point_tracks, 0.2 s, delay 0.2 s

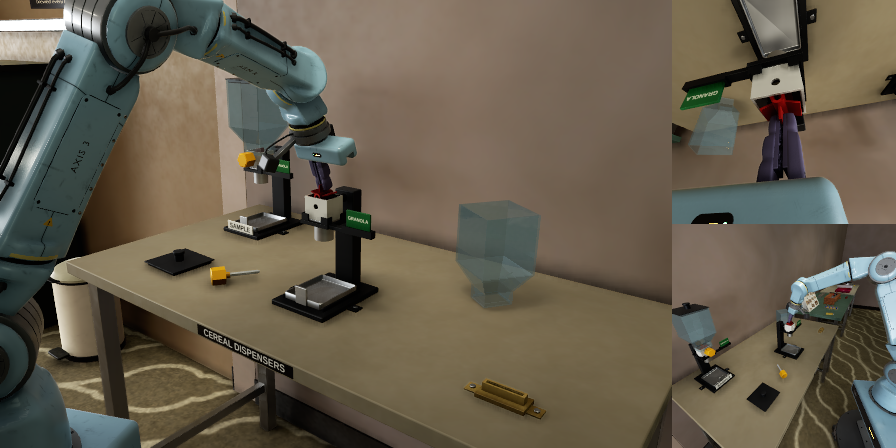R -22 -75 1052, 22 82 53, -77 -19 61, 1. Base. Camera 1202, 0 -95 -31
0: (305.8, 119.3, 0.988)
1: (327.1, 181.8, 1.046)
2: (318.0, 180.0, 1.059)
base: (0.000, 0.000, 0.000)

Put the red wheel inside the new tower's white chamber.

0: (305.3, 125.0, 0.990)
1: (326.7, 186.8, 1.048)
2: (318.2, 185.1, 1.061)
